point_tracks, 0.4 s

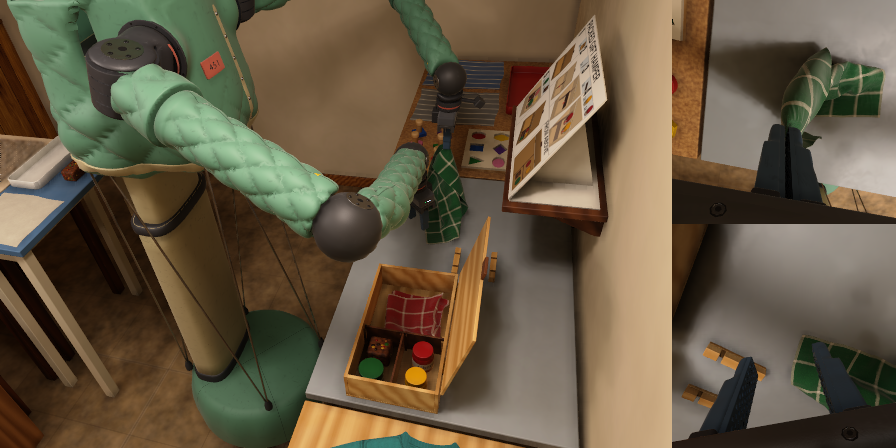R 226 -12 1504, 19 71 68, -48 -54 69, 48. L 327 -236 1620, 9 75 65, -27 65 -71, 2. Base. Camera 1129, -10 -75 -65
0: (413.5, 185.6, 1.422)
1: (424.8, 225.3, 1.481)
2: (410.2, 212.0, 1.528)
10: (447.6, 106.8, 1.542)
11: (445.5, 145.1, 1.613)
12: (446.4, 141.1, 1.628)
base: (0.000, 0.000, 0.000)

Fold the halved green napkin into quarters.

0: (421.8, 181.1, 1.498)
1: (425.1, 222.2, 1.550)
2: (418.5, 207.4, 1.602)
10: (448.4, 107.0, 1.568)
11: (446.3, 144.5, 1.639)
12: (447.2, 140.8, 1.653)
base: (0.000, 0.000, -0.001)
